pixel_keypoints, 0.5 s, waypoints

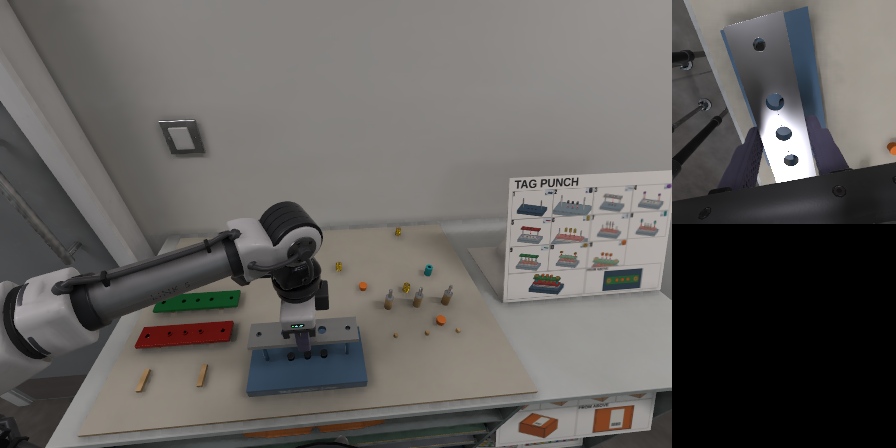R -56 187 488, 1 78 62, -8 -62 78, 44. Base. Head -5 39. Camera 1460, 0 -78 -63

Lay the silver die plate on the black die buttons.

R462599514468684521468642504
